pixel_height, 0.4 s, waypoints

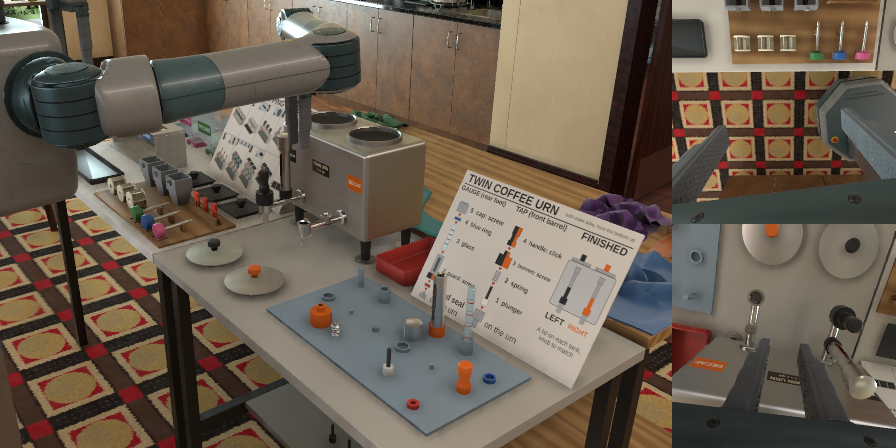R -82 500 1588, 0 100 1, -65 0 76, 32. L -649 359 1810, 0 100 0, 71 0 -71, 128. Base. Camera 790, 0 41 91, 100 -1 0

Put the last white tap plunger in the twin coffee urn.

R315175250499420500500 L073057431500500500500 B500500500
